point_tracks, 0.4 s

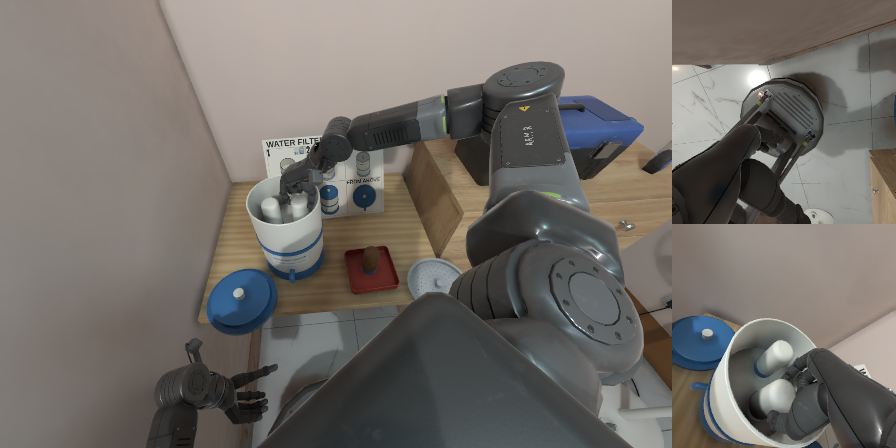R -98 -58 678, 0 65 76, -96 -20 17, 25, tips 15 20 124, 16 76 126, 6 44 63, -10 42 56, -22 41 52. L -174 404 639, 80 8 59, 34 -87 -35, 96, tips 15 12 123, 21 -106 124, 4 -106 125, -13 -107 122, -28 -104 102. Base. Head -39 50. Camera 731, 0 -65 -76
0: (292.8, 164.5, 0.587)
1: (306.6, 203.0, 0.674)
2: (290.7, 199.9, 0.682)
3: (0.015, 0.020, 0.124)
4: (0.016, 0.076, 0.126)
5: (0.006, 0.044, 0.063)
6: (-0.010, 0.042, 0.056)
7: (-0.022, 0.041, 0.052)
10: (214.8, 398.5, 0.568)
11: (272.0, 367.3, 0.618)
12: (260.8, 397.0, 0.659)
13: (0.015, 0.012, 0.123)
14: (0.021, -0.106, 0.124)
15: (0.004, -0.106, 0.125)
16: (-0.013, -0.107, 0.122)
17: (-0.028, -0.104, 0.102)
base: (0.000, 0.000, 0.000)
head: (-0.688, 0.868)

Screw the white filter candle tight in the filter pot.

0: (293.4, 164.9, 0.588)
1: (302.5, 204.6, 0.672)
2: (295.8, 198.7, 0.686)
3: (0.018, 0.034, 0.121)
4: (0.017, 0.059, 0.122)
6: (-0.010, 0.043, 0.056)
7: (-0.021, 0.041, 0.051)
10: (215.0, 398.3, 0.568)
11: (272.1, 367.2, 0.619)
12: (260.9, 396.8, 0.660)
